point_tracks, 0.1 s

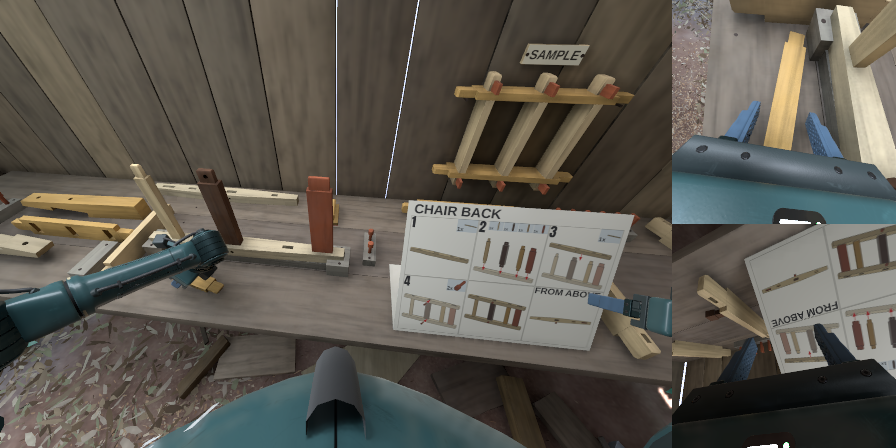R 501 142 429, 17 9 98, -97 -17 18, 80. L -392 129 659, -62 38 68, 36 -64 68, 64. Base. Head 0 43. Camera 576, 0 -73 -68
0: (720.3, 327.5, 0.311)
1: (661.3, 312.3, 0.420)
2: (592.6, 298.9, 0.438)
10: (197.8, 259.0, 0.577)
11: (198.2, 259.8, 0.688)
12: (173.9, 284.6, 0.630)
base: (0.000, 0.000, 0.000)
head: (-0.001, 0.750)

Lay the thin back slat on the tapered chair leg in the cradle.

0: (720.4, 327.4, 0.311)
1: (661.4, 312.1, 0.420)
2: (592.6, 298.7, 0.438)
10: (198.6, 261.5, 0.584)
11: (199.0, 261.8, 0.695)
12: (174.9, 286.4, 0.638)
